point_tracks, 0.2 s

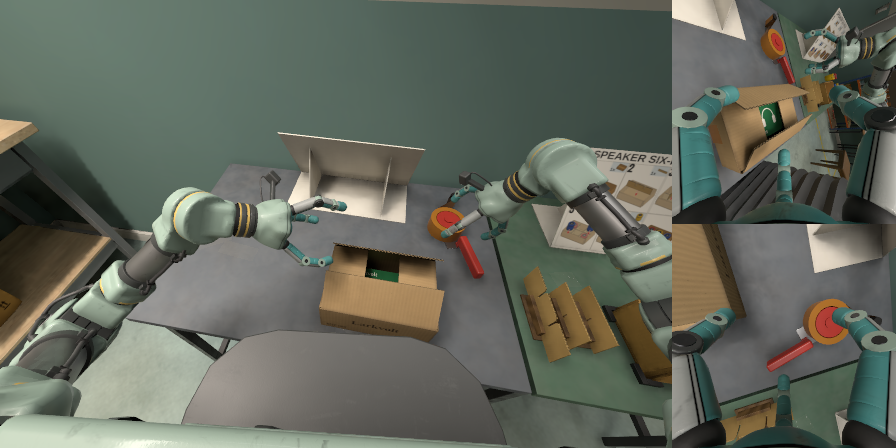R 316 -5 657, -27 41 87, 80 -41 44, 118, tips 0 -67 147, 58 33 147, -58 33 147. L -21 10 545, 84 10 53, 45 -67 -59, 111, tips 0 64 147, 55 -31 147, -55 -32 146. Base. Head 3 50. Camera 685, 0 -64 -77
0: (501.6, 197.2, 0.553)
1: (445.0, 232.9, 0.627)
2: (477.5, 210.4, 0.687)
3: (0.000, -0.067, 0.147)
4: (0.058, 0.033, 0.147)
5: (-0.058, 0.033, 0.147)
10: (267.9, 222.0, 0.482)
11: (339.2, 205.3, 0.506)
12: (312.2, 247.3, 0.584)
13: (0.000, 0.064, 0.147)
14: (0.055, -0.031, 0.147)
15: (-0.055, -0.032, 0.146)
base: (0.000, 0.000, 0.000)
head: (0.054, 0.872)

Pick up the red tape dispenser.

0: (499.7, 193.3, 0.593)
1: (445.2, 224.3, 0.672)
2: (486.5, 216.9, 0.715)
10: (267.8, 221.9, 0.482)
11: (339.2, 205.2, 0.506)
12: (312.1, 247.3, 0.584)
14: (0.055, -0.032, 0.147)
15: (-0.056, -0.031, 0.146)
